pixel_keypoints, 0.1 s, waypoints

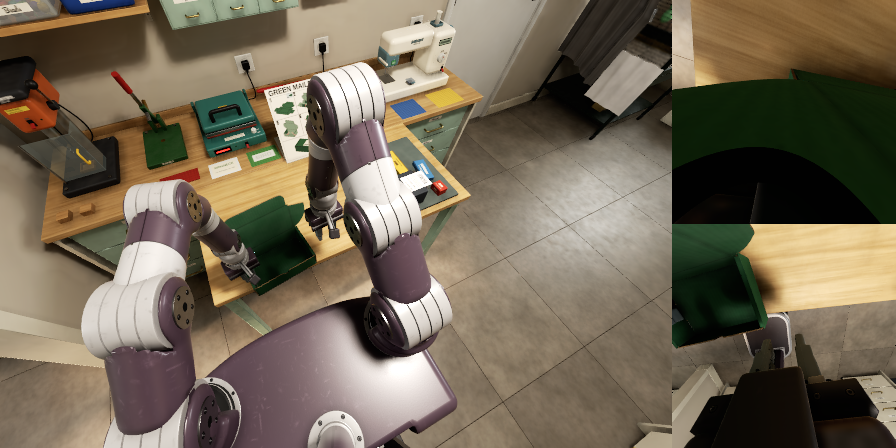R -33 25 807, 0 54 84, 87 -42 27, 32. L -284 171 873, 0 54 84, 84 -46 30, 13. Base. Camera 869, 0 -53 -85

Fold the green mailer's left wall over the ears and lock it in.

R514478406504521417520510418 L385564468402585470395590474 B500500500
